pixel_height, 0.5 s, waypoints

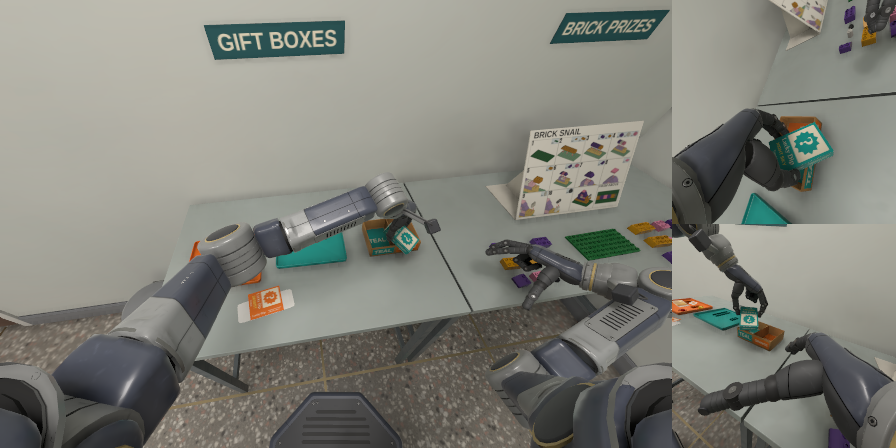R 413 527 300, -58 81 7, -33 -31 89, 96, tips 86 -23 92, 18 104 124, 4 107 125, -9 38 59, -21 38 54. L 172 521 436, -4 100 5, -65 1 -76, 53, tips 15 -12 124, 24 -79 126, 7 -79 125, -10 -43 56, -22 -41 51. Base. Head 0 49. Camera 649, 0 75 66, 100 0 0

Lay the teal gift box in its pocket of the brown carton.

R503272121t500500500i500500500m500500500r500500500l500500500 L384215137524559517485t501487499i500504500m499508499r500500501l500500500 B500500500 E501500
